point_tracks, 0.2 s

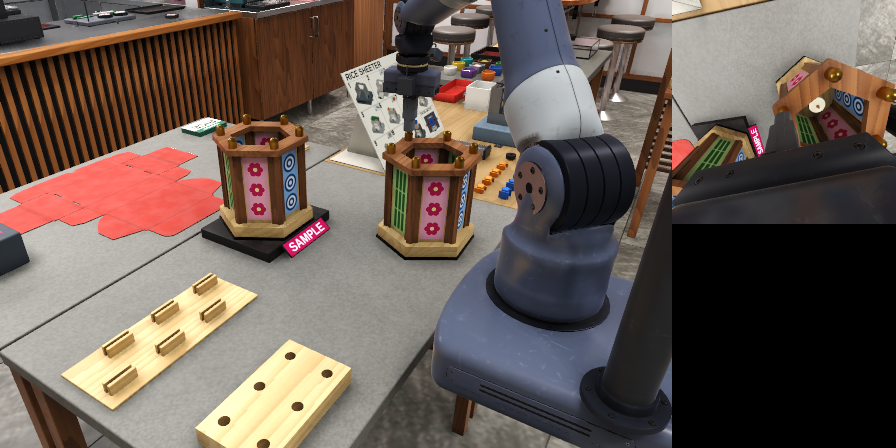R 160 -215 1164, 1 87 49, 90 20 -38, 0. Base. Camera 628, -1 -87 -49
0: (411.4, 68.8, 1.105)
1: (403.9, 123.8, 1.168)
2: (412.7, 125.1, 1.160)
base: (0.000, 0.000, 0.000)

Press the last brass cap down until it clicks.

0: (411.2, 75.2, 1.110)
1: (403.8, 129.7, 1.173)
2: (412.5, 130.9, 1.165)
